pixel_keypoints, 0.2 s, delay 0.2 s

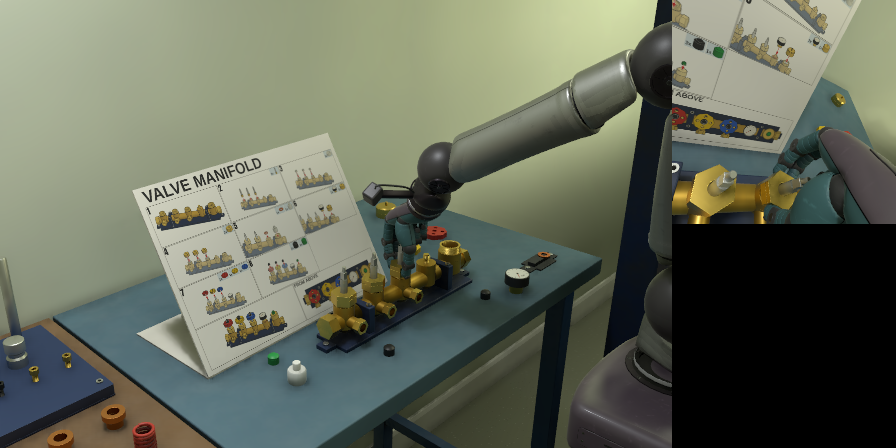R 111 71 1252, 1 93 37, -31 -35 88, 29, tips 16 24 124, 24 68 125, 6 68 125, -11 43 56, -22 42 51. Base. Camera 632, -1 -92 -38

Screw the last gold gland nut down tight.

R566461499558564507569554493t503520494i499490497m500490496r500500500l500500500 B500500500
